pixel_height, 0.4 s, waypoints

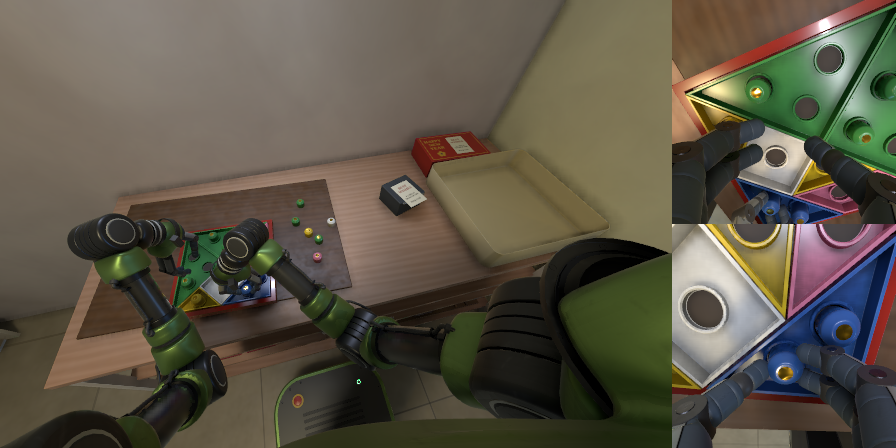R -258 665 263, 0 100 1, 93 -1 37, 20, tips 0 -20 145, 12 18 147, -12 18 147. L -405 593 313, 0 100 0, 27 0 96, 32, tips 0 25 146, 12 -24 147, -12 -24 146. Base. Camera 714, 0 80 60, 100 0 0

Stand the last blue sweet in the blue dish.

R245288049500503500509t500495500i500505500m500505500 L188260121501503500499t500499500i500500500m500499501 B500500500
